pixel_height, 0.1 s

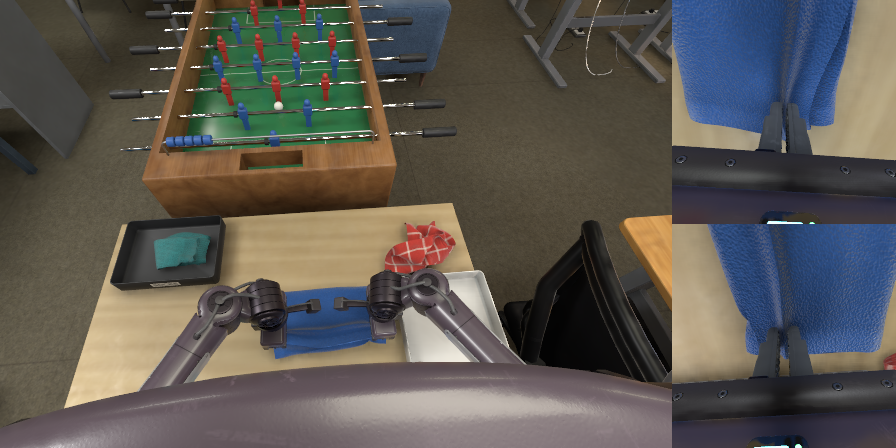R 96 789 206, 0 100 0, -8 0 100, 8. L -130 782 187, 0 100 0, 8 0 -100, 4. Base. Camera 815, 0 85 53, 100 0 0

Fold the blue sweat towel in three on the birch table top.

R375323020500500500525 L280331033500500500496 B500500500
